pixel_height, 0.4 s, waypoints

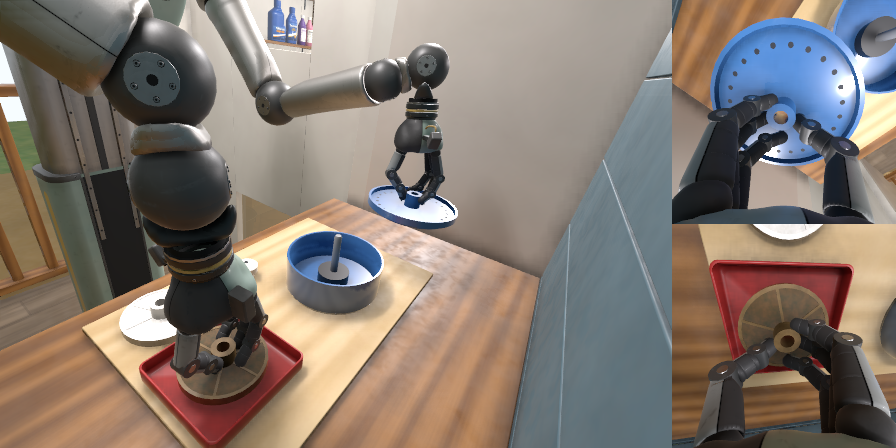R -100 338 273, 6 99 11, 49 -13 86, 21, tips 0 -16 143, 23 16 146, 0 22 147, -23 4 141. L 185 231 609, 9 99 -11, -100 9 1, 22, tips 0 17 144, 23 -16 147, 0 -22 148, -23 -1 141. Base. Camera 403, 5 47 88, 99 -11 0

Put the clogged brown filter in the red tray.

R224359050499500500485t500521490i500485494m500478492r500500499 L411191173500500500485t500477489i500518492m500523491r500500500
